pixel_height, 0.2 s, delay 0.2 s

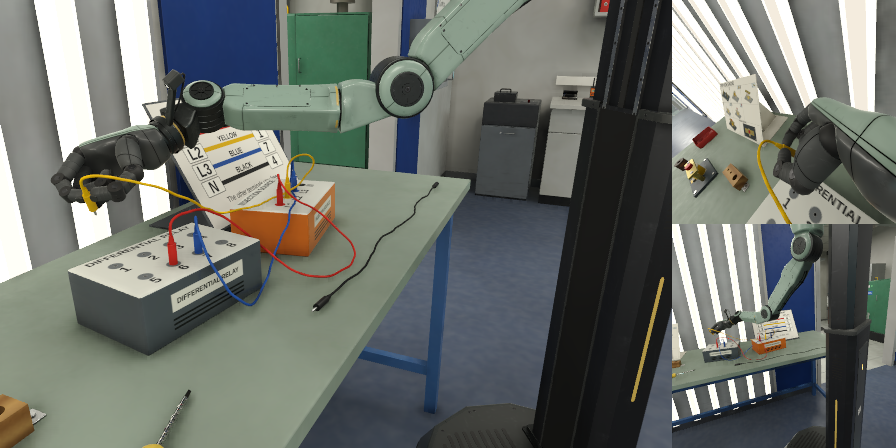R -350 218 686, 0 52 -85, -100 5 4, 0, tips 23 46 127, 25 70 130, 8 54 76, -13 51 68. Base. Camera 400, 0 34 94, 100 0 0

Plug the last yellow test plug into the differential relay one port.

R070206187497503500500t503519489i504480488m500500500r500499500 B500500500
